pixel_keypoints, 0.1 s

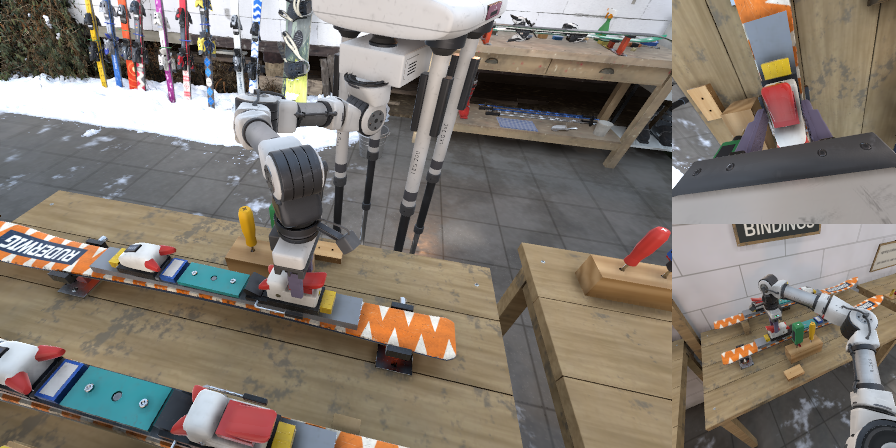R -61 98 557, -3 74 67, -22 65 -73, 48. Base. Camera 604, 3 -74 -67

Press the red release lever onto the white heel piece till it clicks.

R462504493
